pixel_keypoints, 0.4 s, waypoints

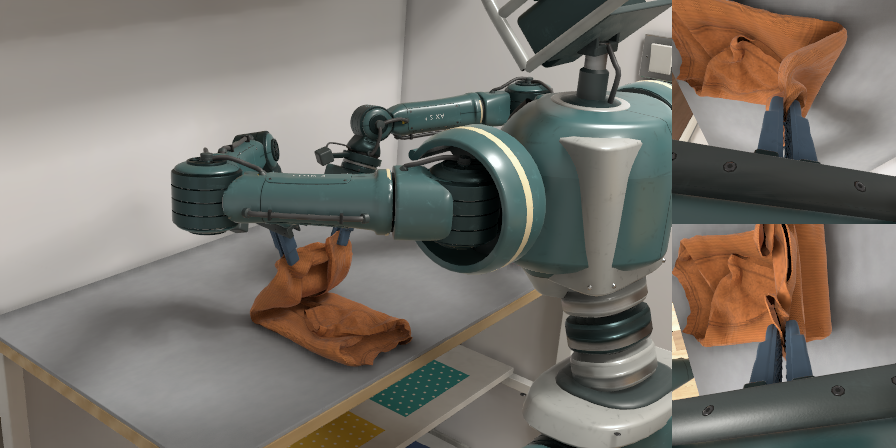R 6 24 1634, -27 96 8, -77 -26 59, 6. L -78 53 1551, 23 78 58, -70 -29 66, 4. Base. Camera 1545, 4 -93 -37

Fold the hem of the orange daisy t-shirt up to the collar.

R542442478533546477518539478 L456485476471569476479575478 B499500500
